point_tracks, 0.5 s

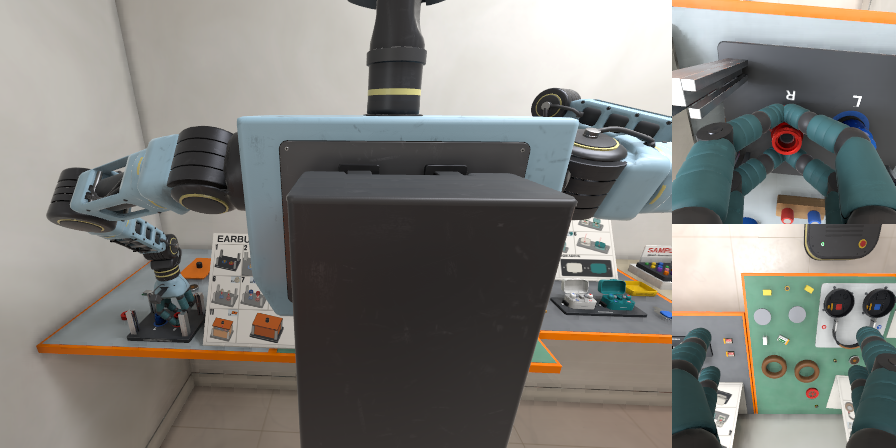R 436 -26 685, 0 94 34, -100 -1 3, 112, tips 19 -66 131, 19 66 131, -19 66 131, -19 -66 131. L -450 267 884, 5 94 34, -100 5 0, 0, tips 19 5 129, 19 -5 130, -19 -3 128, -19 5 129. Base. Camera 590, 0 -94 -35
0: (543.0, 156.7, 0.644)
1: (560.5, 211.6, 0.683)
2: (500.3, 210.8, 0.687)
3: (0.019, -0.066, 0.131)
4: (0.019, 0.066, 0.131)
5: (-0.019, 0.066, 0.131)
6: (-0.019, -0.066, 0.131)
10: (168.7, 279.4, 0.842)
11: (175.0, 316.1, 0.884)
12: (182.0, 315.7, 0.884)
13: (0.019, 0.005, 0.129)
14: (0.019, -0.005, 0.130)
15: (-0.019, -0.003, 0.128)
16: (-0.019, 0.005, 0.129)
base: (0.000, 0.000, 0.000)

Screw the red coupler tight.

10: (168.8, 279.2, 0.843)
11: (179.1, 313.7, 0.893)
12: (178.0, 317.7, 0.875)
13: (0.018, -0.004, 0.125)
14: (0.019, 0.012, 0.121)
15: (-0.019, 0.010, 0.121)
16: (-0.019, -0.010, 0.121)
